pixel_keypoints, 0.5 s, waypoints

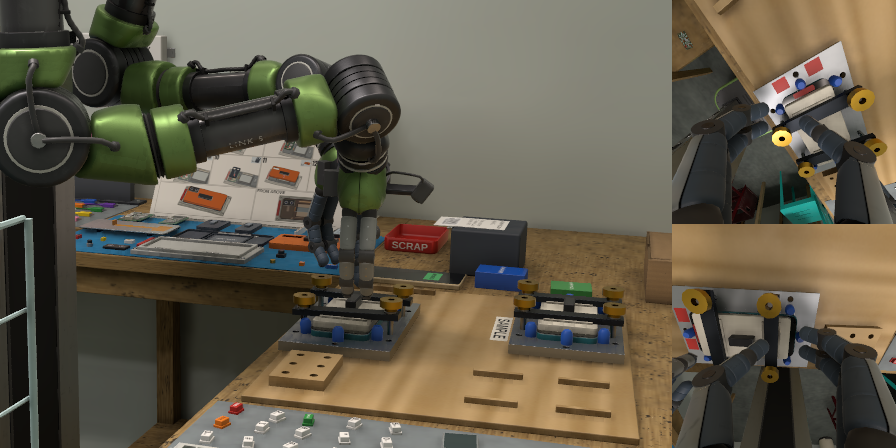R 28 67 1303, -3 98 20, -10 19 -98, 33, tips 0 -26 146, 12 25 147, -12 24 146. L 8 44 1443, -2 98 20, 67 16 -73, 33, tips 0 26 145, 12 -25 147, -12 -25 147. Base. Camera 411, 3 -98 -20

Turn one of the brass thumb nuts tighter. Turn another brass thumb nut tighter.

R473435523484574517457583530t500500500i500500500m500500500 L552427473552571466546555479t500500500i500500500m500499500 B500500500
